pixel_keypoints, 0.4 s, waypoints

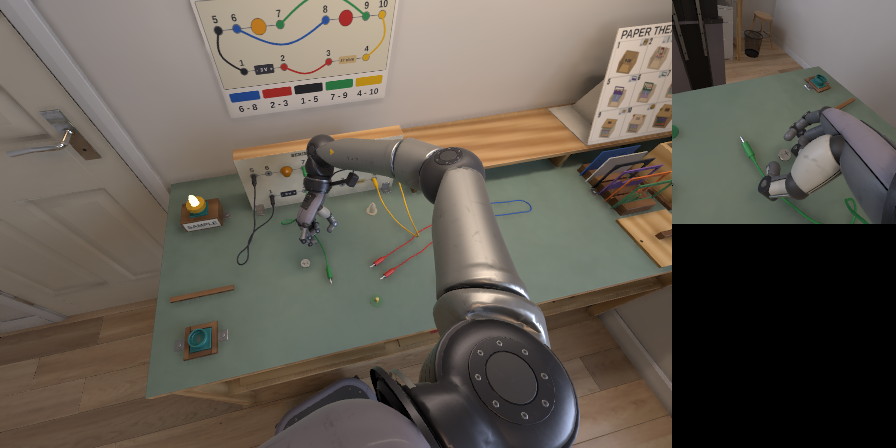R -30 34 688, 37 74 56, -76 59 -27, 20, tips 14 17 90, 14 62 92, 5 36 62, -9 34 56. Base. Head -28 56. Camera 685, 0 -56 -83

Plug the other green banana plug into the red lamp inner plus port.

R480475556498538529479545536t500500500i500500500m500500500r500500499 B500500500
